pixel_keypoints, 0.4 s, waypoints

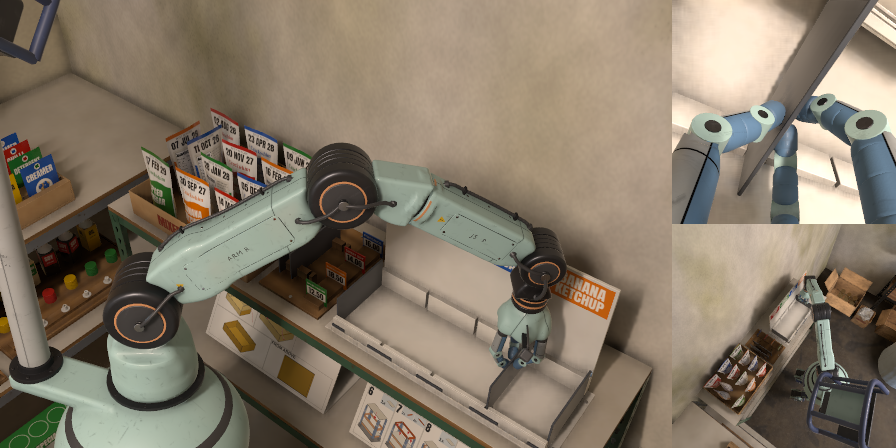R 323 246 1354, -1 77 64, -76 -42 49, 8, tips 0 -7 147, 12 7 147, -11 8 147. Base. Camera 1146, -1 -77 -64

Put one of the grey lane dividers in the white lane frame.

R686638505679709506670702503t500511494i495492496m504492497 B500500500
